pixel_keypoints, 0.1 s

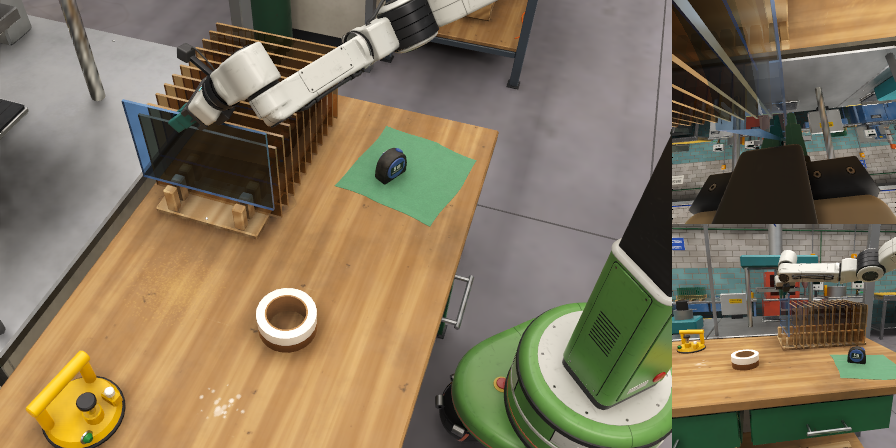R -295 -195 1302, -68 28 68, -29 75 -60, 10. Camera 1105, 0 -66 -75

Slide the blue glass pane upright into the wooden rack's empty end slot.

R382313506349346504344357508
